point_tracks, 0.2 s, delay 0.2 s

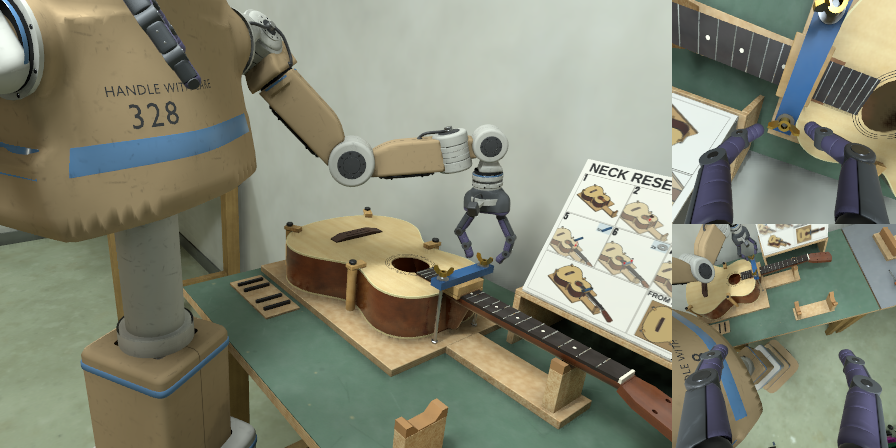R -151 -162 488, 44 69 57, 34 46 -82, 126, tips 0 -74 146, 0 74 147. L 314 63 1063, 7 94 34, -84 -13 53, 47, tips 0 32 146, 0 -31 147. Base. Camera 612, 4 -94 -35
0: (89.6, -71.1, 0.420)
1: (173.3, 43.0, 0.548)
2: (185.7, 72.3, 0.429)
3: (0.000, -0.074, 0.146)
4: (0.000, 0.074, 0.147)
10: (485.7, 198.6, 1.022)
11: (468.1, 250.3, 1.081)
12: (499.6, 255.5, 1.046)
13: (0.000, 0.032, 0.146)
14: (0.000, -0.031, 0.147)
base: (0.000, 0.000, 0.000)

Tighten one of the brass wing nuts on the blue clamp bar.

0: (89.7, -71.1, 0.420)
1: (173.3, 43.1, 0.549)
2: (185.7, 72.2, 0.429)
10: (485.8, 198.4, 1.022)
11: (469.7, 255.4, 1.055)
12: (497.1, 249.7, 1.072)
